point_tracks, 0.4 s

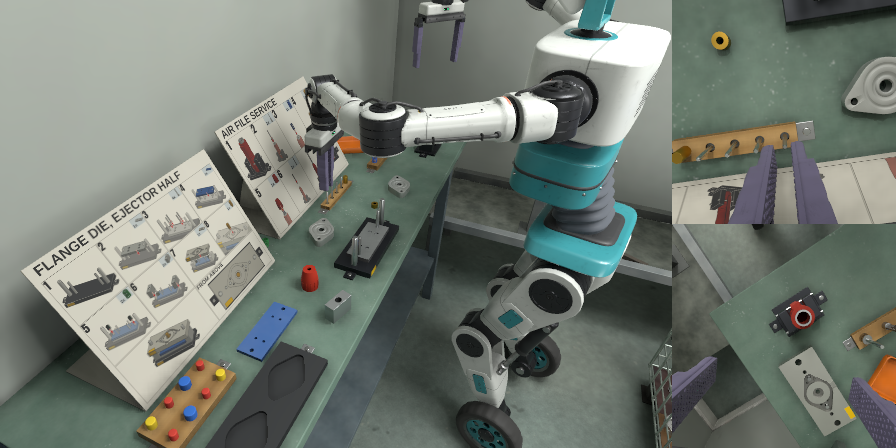R 310 -510 1410, 1 81 59, -91 25 -32, 128. L -26 -108 1213, 1 81 59, -43 54 -72, 15. Base. Camera 706, -1 -80 -59
0: (439.3, 18.1, 1.339)
1: (454.0, 56.4, 1.434)
2: (414.0, 62.5, 1.386)
10: (324.0, 141.8, 1.142)
11: (322.1, 185.7, 1.200)
12: (328.1, 179.5, 1.226)
base: (0.000, 0.000, 0.000)

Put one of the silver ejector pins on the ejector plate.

0: (439.3, 18.0, 1.338)
1: (454.0, 56.3, 1.433)
2: (414.0, 62.4, 1.385)
10: (323.7, 144.1, 1.146)
11: (321.8, 187.7, 1.205)
12: (327.6, 181.4, 1.230)
